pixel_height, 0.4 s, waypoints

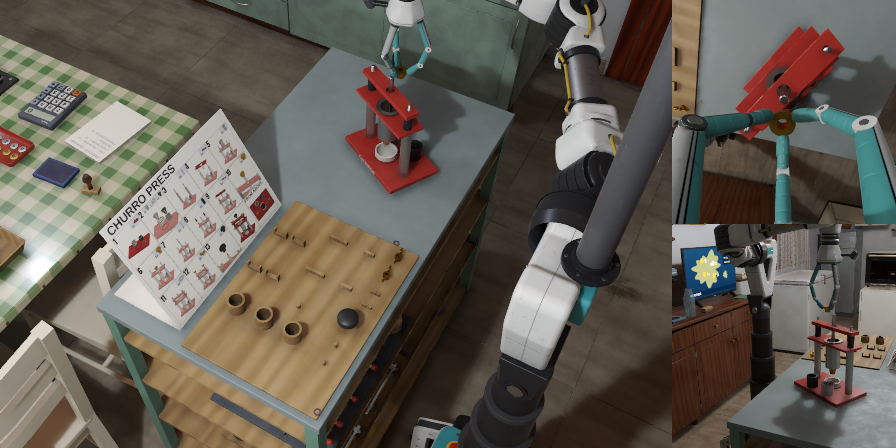R 150 1148 1371, 1 100 0, 71 -1 70, 24, tips 0 -20 199, 16 7 199, -16 8 199. Base. Camera 1461, 0 78 62, 100 0 0

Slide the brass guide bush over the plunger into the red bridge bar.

R392066312500500501485t500511497i488491495m511492496 B500500500
